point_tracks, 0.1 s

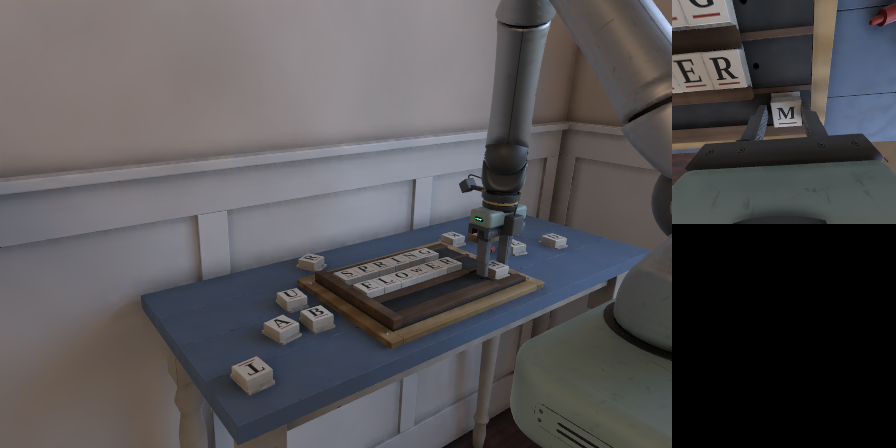R 305 83 977, -2 95 31, 82 -17 55, 48. Base. Camera 1212, 1 -95 -31
0: (498.4, 206.4, 0.939)
1: (479.9, 269.2, 0.958)
2: (502.1, 261.7, 0.995)
base: (0.000, 0.000, 0.000)

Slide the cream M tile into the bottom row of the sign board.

0: (492.1, 208.0, 0.928)
1: (472.4, 271.7, 0.946)
2: (497.1, 263.4, 0.987)
